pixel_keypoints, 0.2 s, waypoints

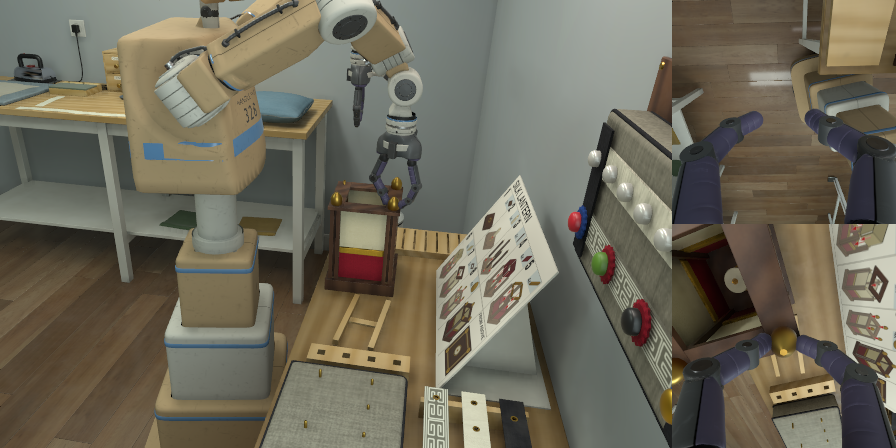R 121 -50 1130, -4 90 44, 88 24 -42, 18, tips 0 -18 146, 0 17 146. L 61 -288 1488, -4 90 44, -15 43 -89, 37, tips 0 27 146, 0 -26 146. Base. Camera 668, 3 -90 -43

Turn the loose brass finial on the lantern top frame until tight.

R562380500553460500560466498t500515493i500478491 L524276500520347497522337502t500500500i500500500 B500500500
